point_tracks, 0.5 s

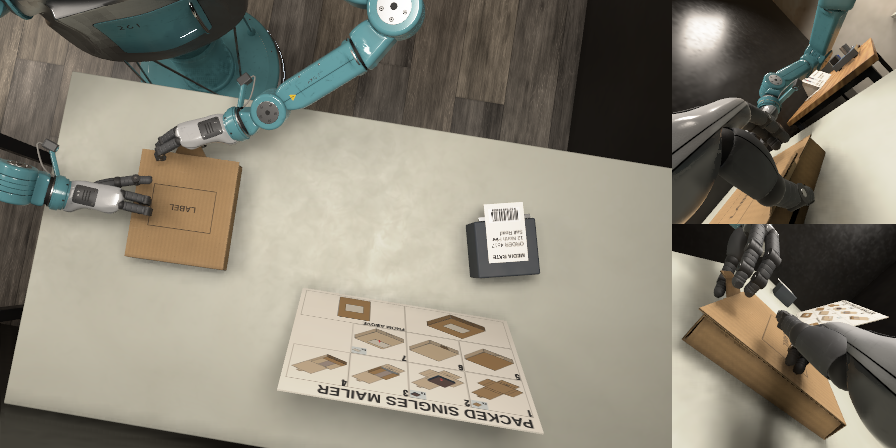R -404 -39 1141, 37 16 92, 90 18 -39, 0, tips 64 95 80, 23 72 101, 5 76 106. L -312 -150 1121, -57 27 78, 75 -23 62, 60, tips 15 -9 125, 21 -85 126, 4 -84 125. Base. Camera 1160, 0 -8 -100
0: (90.7, 191.1, 1.032)
1: (132.2, 202.8, 1.145)
2: (139.8, 204.4, 1.138)
3: (0.064, 0.095, 0.080)
4: (0.023, 0.072, 0.101)
5: (0.005, 0.076, 0.106)
10: (201.5, 123.3, 1.028)
11: (196.8, 144.8, 1.146)
12: (159.6, 150.6, 1.096)
13: (0.015, -0.009, 0.125)
14: (0.021, -0.085, 0.126)
15: (0.004, -0.084, 0.125)
base: (0.000, 0.000, 0.000)

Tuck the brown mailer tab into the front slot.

0: (92.2, 193.1, 1.039)
1: (133.1, 204.4, 1.153)
2: (140.6, 206.0, 1.145)
3: (0.065, 0.095, 0.080)
5: (0.004, 0.074, 0.108)
10: (204.1, 105.0, 1.018)
11: (197.4, 128.6, 1.135)
12: (160.0, 132.4, 1.084)
13: (0.015, -0.010, 0.124)
15: (0.004, -0.085, 0.125)
